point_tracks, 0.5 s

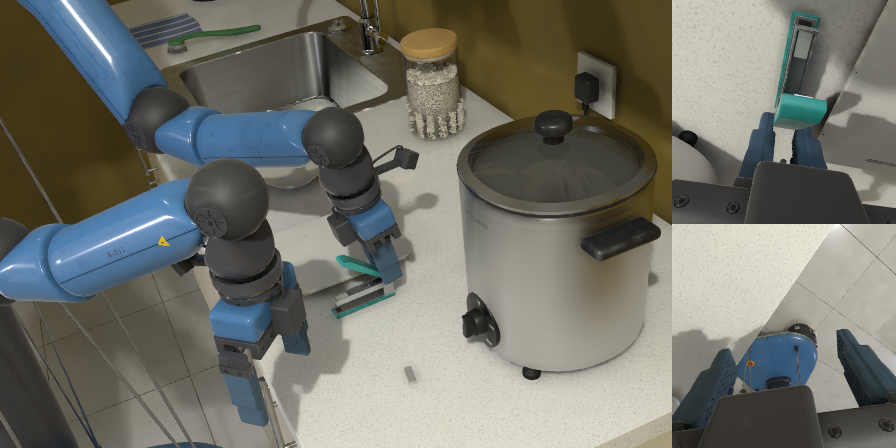R -64 161 860, 15 82 55, -38 56 -73, 94. L 69 60 1127, 32 74 59, -41 -45 79, 20. Camera 726, -15 -82 -55
0: (250.7, 287.3, 0.793)
1: (297.2, 339.7, 0.901)
2: (249.7, 415.6, 0.818)
10: (358.2, 200.6, 1.057)
11: (378.1, 259.2, 1.143)
12: (391.3, 273.5, 1.112)

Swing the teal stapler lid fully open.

0: (251.4, 287.7, 0.794)
1: (297.7, 340.0, 0.901)
2: (250.3, 415.9, 0.818)
10: (387.2, 189.0, 1.070)
11: (384.4, 261.7, 1.139)
12: (391.6, 268.6, 1.123)
